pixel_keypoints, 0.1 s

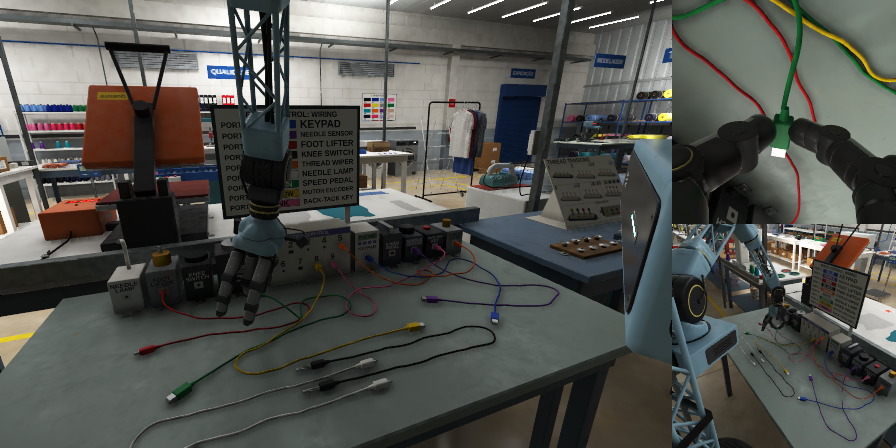R -175 145 728, -15 93 33, -25 29 -92, 9, tips 0 -18 175, 30 96 176, 0 14 177, -30 94 176. Camera 451, -1 -95 -30

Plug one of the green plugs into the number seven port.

R441515542440581538434587553t500526487i500499500m500462478r500500499
